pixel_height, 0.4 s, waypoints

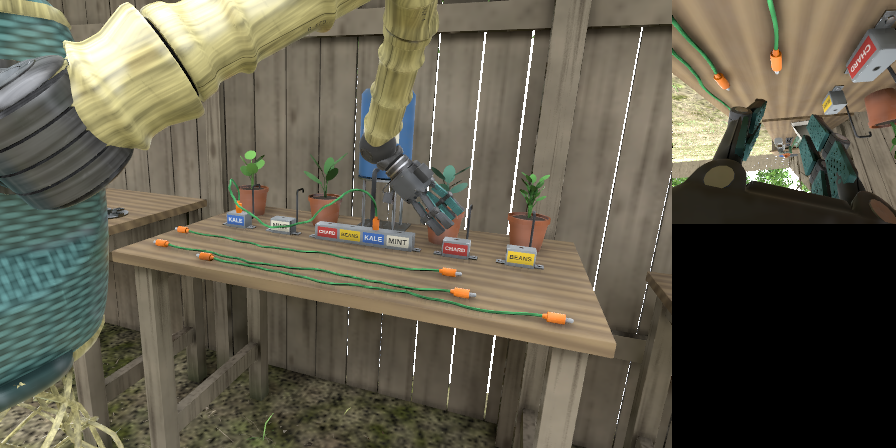R 261 238 994, 70 68 -23, 53 -29 79, 55. Camera 377, 1 25 97, 100 -3 0

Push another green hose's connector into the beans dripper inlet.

R446241082463486491500
